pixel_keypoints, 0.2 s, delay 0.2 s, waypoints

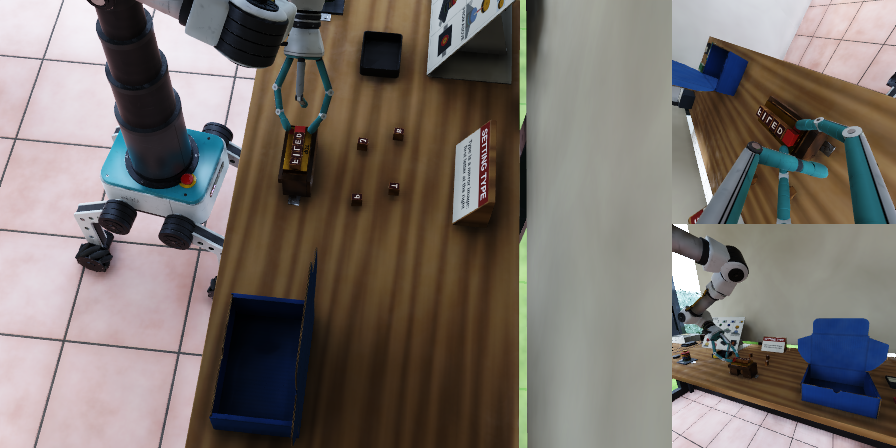R -75 -198 1794, -7 95 30, 10 -29 95, 58, tips 0 53 154, 25 12 199, -21 12 200. Base. Camera 1568, 2 -49 -87

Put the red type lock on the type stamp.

R466268500460360502466351498t500500500i491498501m503498500 B500500500
